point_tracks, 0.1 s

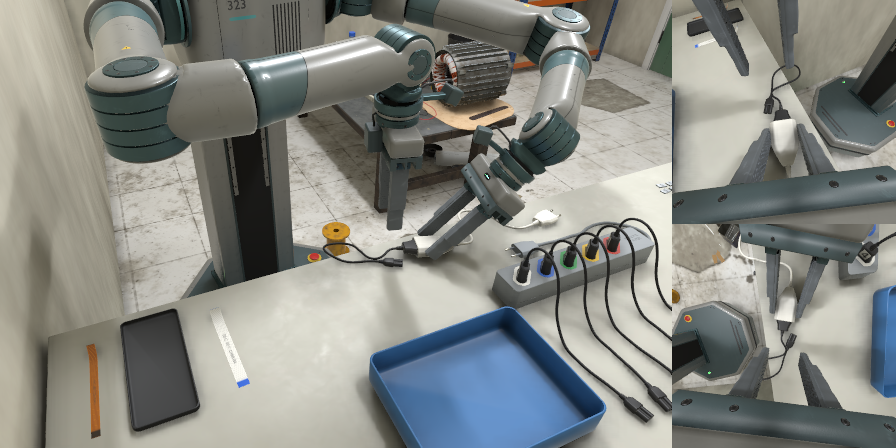R 90 -21 833, 1 79 61, 15 60 -78, 50. L 168 31 896, -65 65 40, -12 -61 79, 44. Camera 596, 0 -79 -61
0: (394.0, 146.4, 0.760)
1: (384.5, 198.6, 0.861)
2: (394.3, 223.3, 0.806)
10: (480.8, 195.5, 0.849)
11: (424.7, 229.5, 0.922)
12: (434.4, 252.4, 0.871)

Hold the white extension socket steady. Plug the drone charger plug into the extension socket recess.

0: (388.8, 136.1, 0.748)
1: (379.4, 190.0, 0.849)
2: (389.0, 214.6, 0.794)
10: (481.0, 197.0, 0.851)
11: (425.8, 232.5, 0.921)
12: (434.0, 251.9, 0.878)
